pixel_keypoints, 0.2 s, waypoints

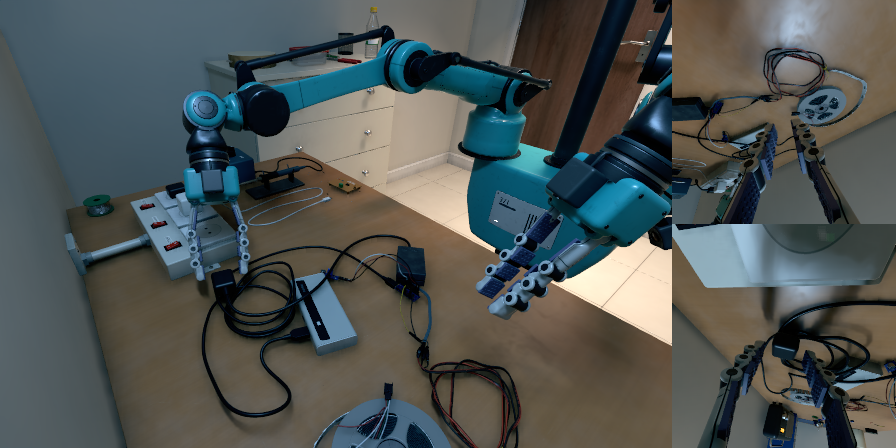R -190 69 588, 13 99 -5, 93 -11 34, 54. L 186 77 398, -51 75 43, 6 53 -85, 22. Camera 429, 1 -85 -53

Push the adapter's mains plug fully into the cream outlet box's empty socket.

R377466500363578499409567500 L749478500
